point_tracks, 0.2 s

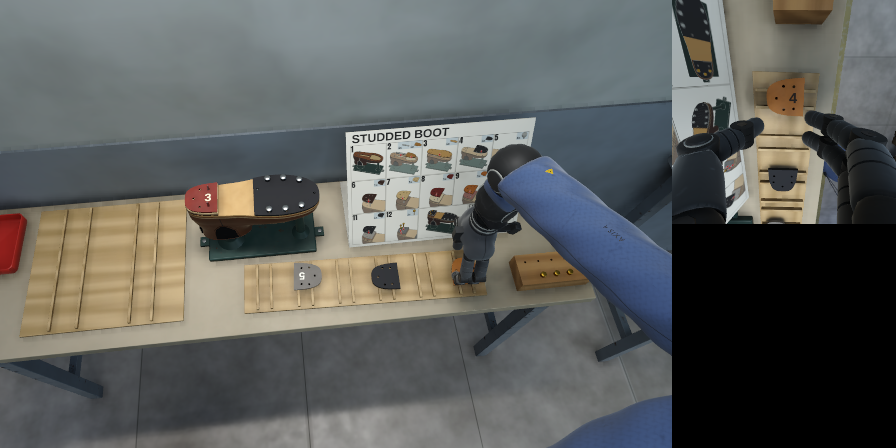R 283 79 1123, -2 46 89, 5 89 -46, 52, tips 0 -38 176, 15 36 178, -15 36 178. Base. Camera 1898, 2 -46 -89
0: (474.8, 234.8, 1.017)
1: (457.6, 243.5, 1.140)
2: (462.9, 272.7, 1.107)
3: (0.000, -0.038, 0.176)
4: (0.015, 0.036, 0.178)
5: (-0.015, 0.036, 0.178)
base: (0.000, 0.000, 0.000)

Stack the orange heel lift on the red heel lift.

0: (481.8, 241.4, 1.036)
1: (463.7, 249.2, 1.159)
2: (470.9, 278.1, 1.127)
